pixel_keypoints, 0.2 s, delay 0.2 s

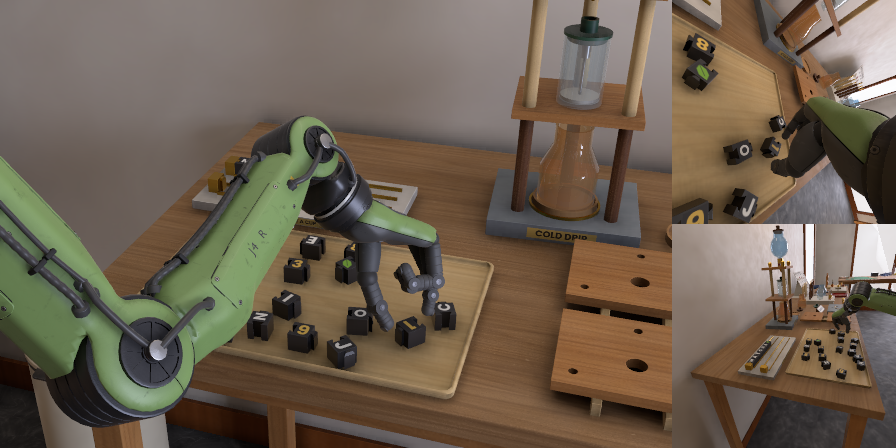R 78 95 957, 18 97 18, 87 -24 43, 24, tips 15 20 124, 15 74 125, 6 44 74, -10 40 66. Base. Camera 596, 0 -87 -49

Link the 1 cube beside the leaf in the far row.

R552494512558657513584642512t501505500i500496500m500499500r500500500 B500500500
